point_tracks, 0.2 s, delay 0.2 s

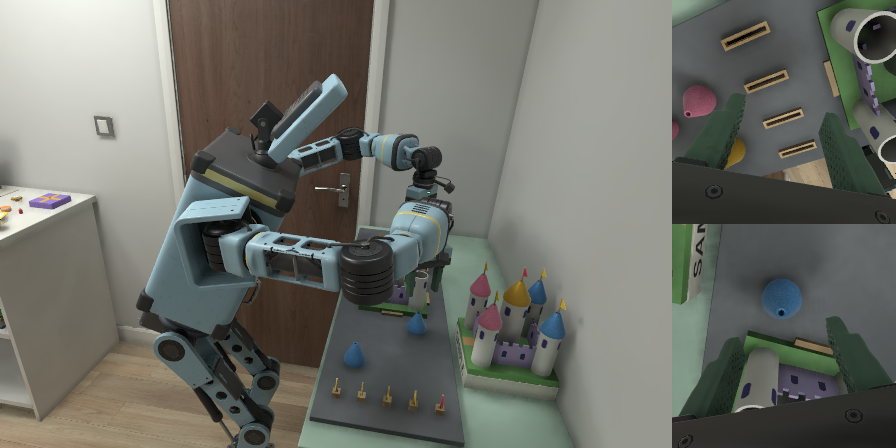R 221 165 1051, -5 92 40, -93 10 -34, 63. L 265 -8 1331, -5 92 40, -69 26 -67, 58. Base. Camera 1570, 5 -92 -40
0: (427.8, 245.7, 1.003)
1: (435.3, 285.2, 1.065)
2: (407.1, 290.3, 1.036)
10: (421.9, 185.2, 1.283)
11: (410.1, 223.7, 1.304)
12: (423.6, 217.5, 1.357)
base: (0.000, 0.000, 0.000)

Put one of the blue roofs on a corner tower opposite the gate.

0: (426.3, 257.6, 1.024)
1: (433.7, 295.7, 1.086)
2: (405.9, 300.8, 1.058)
10: (419.5, 167.0, 1.348)
11: (408.8, 204.1, 1.368)
12: (420.3, 198.5, 1.424)
